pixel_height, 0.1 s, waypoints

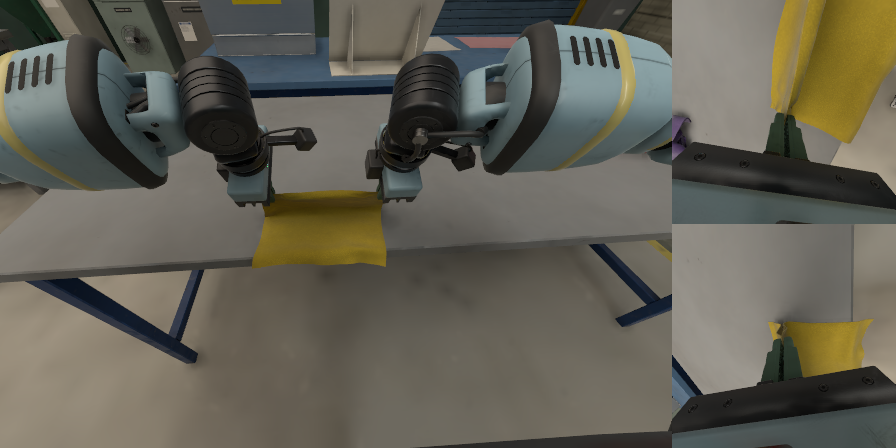R 89 299 350, -2 92 40, 6 40 -92, 3. L -126 298 341, -2 92 40, 4 40 -91, 3. Base. Head -3 48. Camera 374, 0 74 67, 100 0 0

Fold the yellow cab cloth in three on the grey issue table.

R384204070518500501502 L265208070518500501501 B500500500 E497500
